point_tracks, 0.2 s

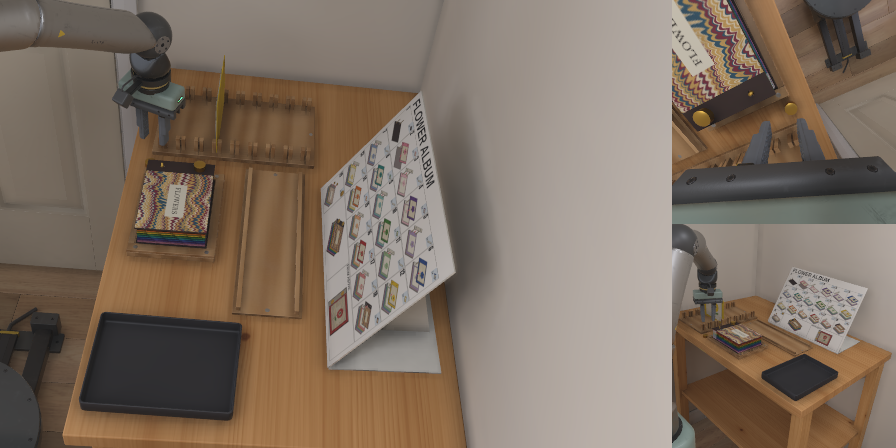R -346 -170 1505, -13 68 73, -93 -33 14, 31. Camera 1093, 13 -68 -72
0: (150.6, 82.9, 1.418)
1: (165.1, 137.7, 1.502)
2: (141.1, 129.4, 1.509)

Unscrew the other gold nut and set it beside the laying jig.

0: (157.5, 83.0, 1.411)
1: (167.2, 141.5, 1.486)
2: (151.3, 127.0, 1.508)
